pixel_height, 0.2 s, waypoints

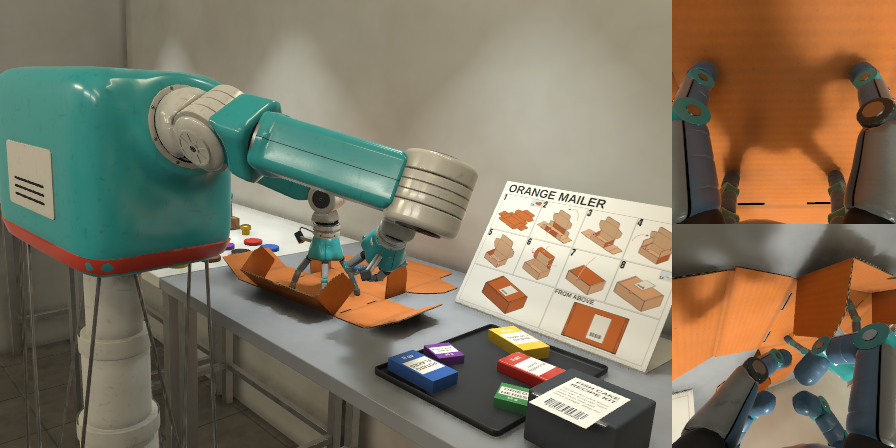R 78 346 1125, -24 75 61, -28 -66 70, 6, tips 0 0 123, 19 0 91, 0 19 91, -19 0 91. L -9 436 1290, 0 100 0, 0 0 100, 126, tips 0 72 123, 73 0 123, 0 -73 123, -73 0 123. Base. Camera 448, 1 21 98, 100 -4 0

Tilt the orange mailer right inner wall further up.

R370280095499518501500t500500500i500500500m500500500r500500500 L323293002501500501491t500497502i493500502m500510503r505500502
